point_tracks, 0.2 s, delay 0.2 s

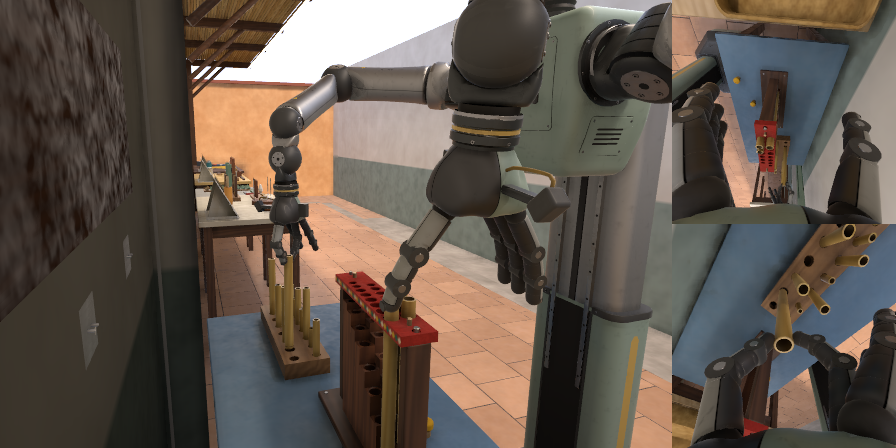R -116 78 1059, 0 98 19, 46 -17 87, 16, tips 0 -18 145, 23 93 137, 0 16 146, -23 94 137. L 126 65 447, -4 93 35, -95 7 -30, 126, tips 0 76 145, 23 -74 147, 0 -74 147, -23 -74 147. Base. Camera 567, 0 -98 -20
0: (285.5, 206.0, 1.036)
1: (282.6, 257.0, 1.043)
2: (291.0, 253.4, 1.075)
3: (0.000, -0.018, 0.145)
4: (0.023, 0.093, 0.137)
5: (0.000, 0.016, 0.146)
6: (-0.023, 0.094, 0.137)
10: (477.3, 171.8, 0.405)
11: (393.4, 295.2, 0.426)
12: (518.3, 279.1, 0.469)
13: (0.000, 0.076, 0.145)
14: (0.023, -0.074, 0.147)
15: (0.000, -0.074, 0.147)
16: (-0.023, -0.074, 0.147)
base: (0.000, 0.000, 0.000)

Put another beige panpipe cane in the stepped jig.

0: (291.0, 168.2, 1.000)
1: (289.8, 220.8, 1.014)
2: (294.8, 219.2, 1.033)
3: (0.000, -0.013, 0.143)
4: (0.023, 0.084, 0.143)
5: (0.000, 0.010, 0.144)
6: (-0.023, 0.089, 0.140)
10: (477.8, 171.7, 0.405)
11: (393.8, 295.0, 0.426)
12: (518.7, 279.0, 0.469)
